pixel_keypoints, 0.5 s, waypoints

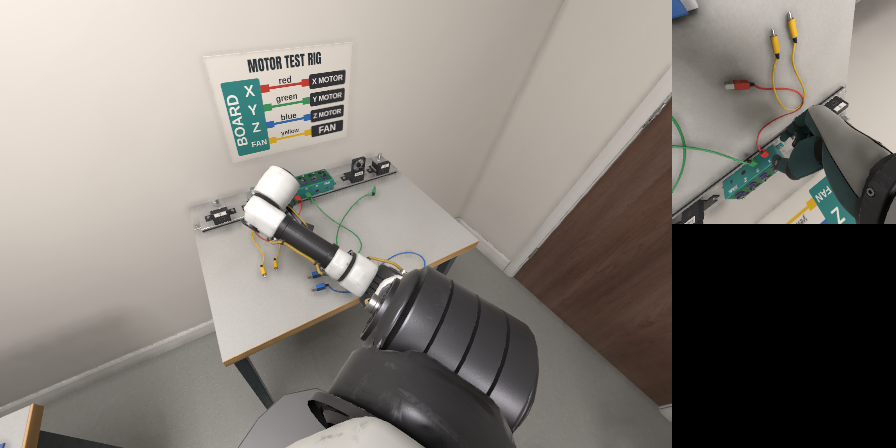R -133 -48 779, 28 -23 93, -73 57 36, 13, tips 15 27 124, 15 67 125, 6 44 74, -10 40 66, -22 39 59. Base. Head -58 45. Camera 632, 3 -70 -72

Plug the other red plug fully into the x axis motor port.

R416478501458478468450481480t500500500i500500500m500500500r500500500l501500500 B500500500 E500500
